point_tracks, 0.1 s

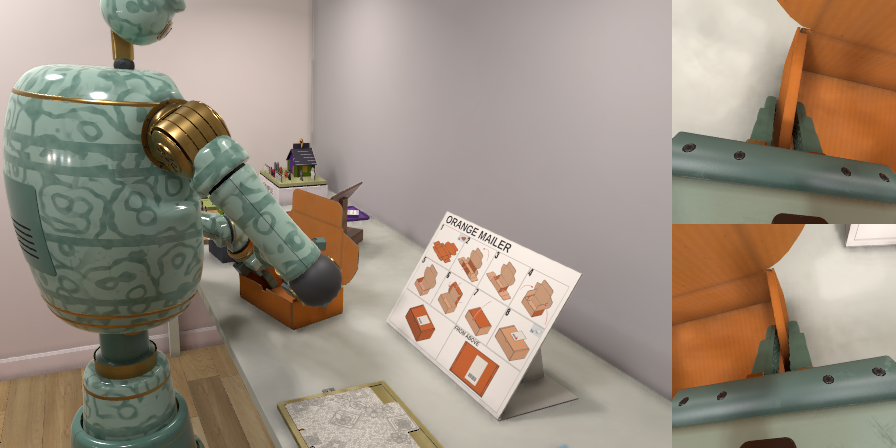R -37 183 1451, 47 64 61, 63 25 -74, 12. L -177 153 1622, 45 67 59, 63 24 -74, 20. Base. Camera 1456, 3 -95 -30
0: (294.0, 270.2, 1.378)
1: (315.4, 297.5, 1.463)
2: (323.6, 302.1, 1.440)
10: (244.5, 251.5, 1.551)
11: (272.8, 282.7, 1.607)
12: (264.6, 278.1, 1.637)
base: (0.000, 0.000, 0.000)

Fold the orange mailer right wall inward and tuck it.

0: (294.6, 274.3, 1.379)
1: (316.6, 302.2, 1.462)
2: (323.3, 306.0, 1.442)
10: (244.4, 254.6, 1.552)
11: (273.1, 285.0, 1.609)
12: (264.8, 280.3, 1.639)
